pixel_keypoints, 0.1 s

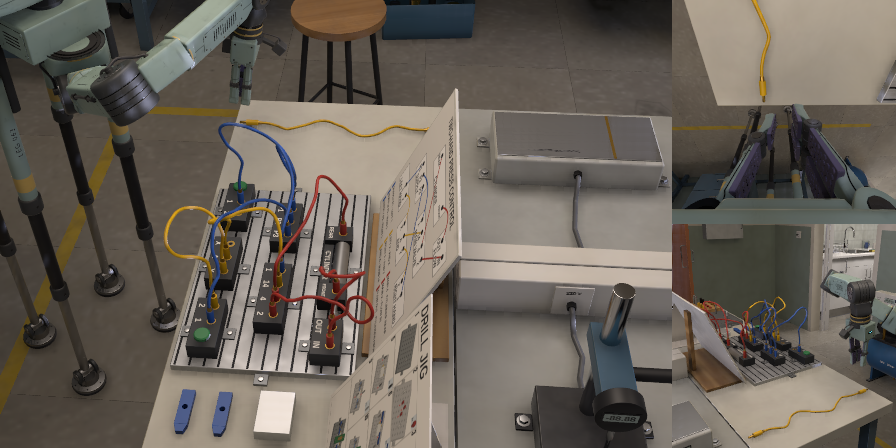R -207 -286 1912, -15 75 64, -7 64 -76, 20. Base. Camera 1199, -2 -73 -68

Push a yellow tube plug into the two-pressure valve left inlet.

R415227516412290515410304516 B500500500
